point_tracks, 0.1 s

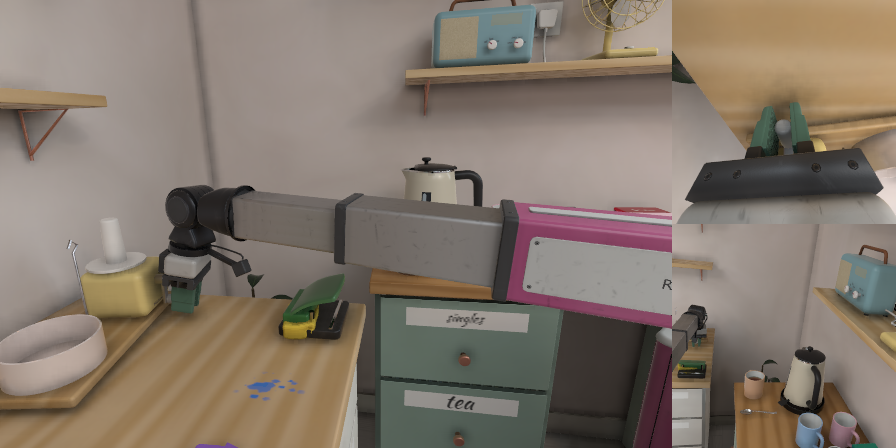R -279 144 689, -18 95 26, 1 27 -96, 17. Camera 342, -3 -96 -27
0: (190.0, 240.1, 0.658)
1: (188.6, 296.1, 0.707)
2: (180.8, 305.5, 0.671)

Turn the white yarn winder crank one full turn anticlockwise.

0: (193.1, 234.2, 0.674)
1: (191.5, 289.4, 0.723)
2: (184.5, 298.0, 0.688)
